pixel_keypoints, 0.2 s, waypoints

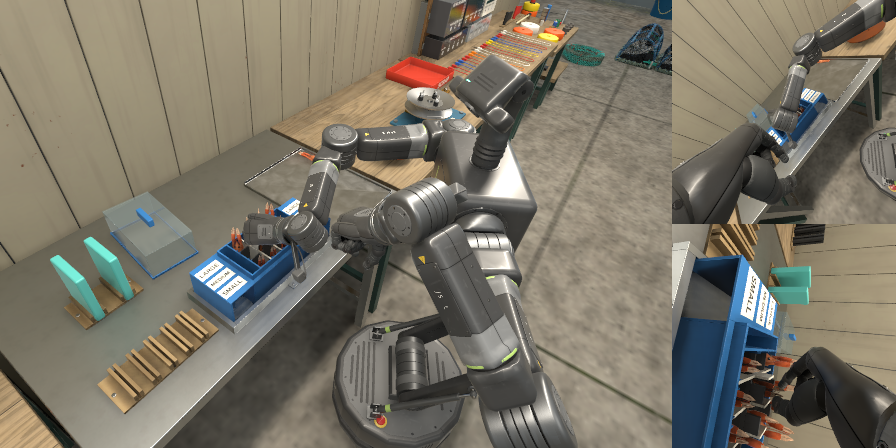R -200 25 1039, -19 -5 98, -98 3 -19, 4, tips 16 33 124, 16 59 126, 7 44 68, -10 42 60, -22 41 54. L 45 58 703, -7 73 68, 57 59 -57, 9, tips 15 -30 124, 16 -65 126, 6 -43 74, -10 -40 66, -21 -40 59. Base. Camera 1753, 7 -73 -68

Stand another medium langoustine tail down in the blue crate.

R423519500426513499420513501t500504499i501495499m500500500l500501500 L533470500530556498518538502t500500500i501500500m500500500r500499499l500500499 B500500500
